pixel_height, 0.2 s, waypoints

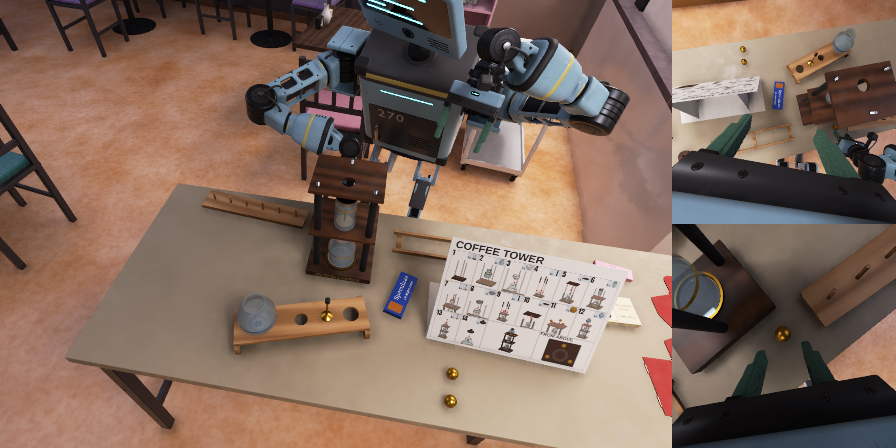R 31 917 920, -25 91 -33, -80 0 60, 48. L 310 522 747, -23 90 -36, -83 1 55, 87. Base. Camera 993, 4 74 67, 100 -5 0

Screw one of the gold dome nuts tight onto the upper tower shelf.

R331203074500500500500 L457139471
